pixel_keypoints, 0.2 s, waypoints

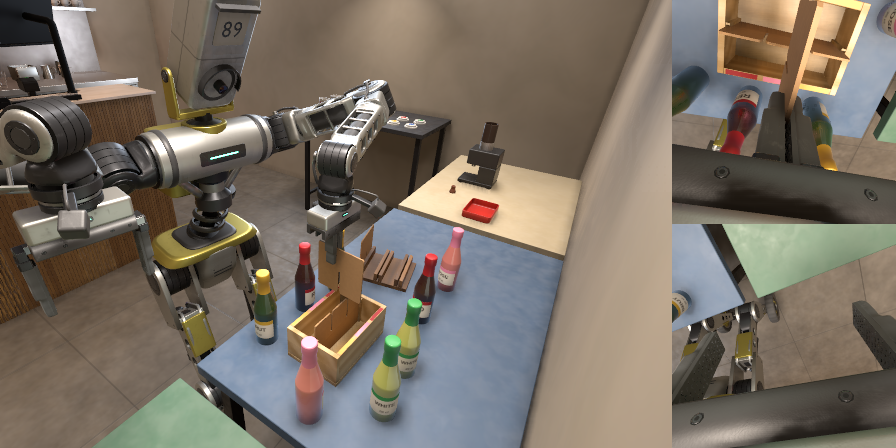R -316 81 492, -4 87 49, -68 34 -65, 110. L -6 66 748, -4 86 50, -61 38 -69, 2. Base. Camera 663, 4 -87 -49

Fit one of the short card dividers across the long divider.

R239467500 L491483482487564484492558479 B500500500
